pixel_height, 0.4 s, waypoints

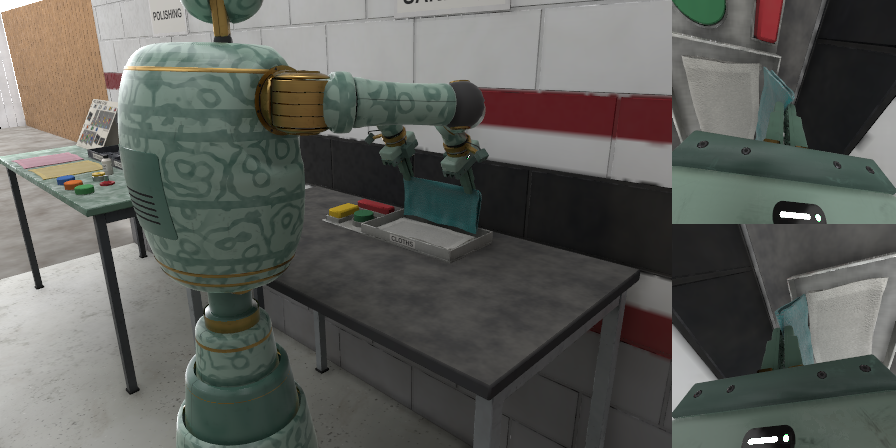R 342 389 1382, 32 90 29, -67 43 -60, 4. L 198 387 1536, 32 90 29, 67 -43 60, 4. Base. Camera 546, -1 33 95, 100 4 0

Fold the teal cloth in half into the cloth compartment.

R462204115498500502498 L402189117498500502498 B500500500
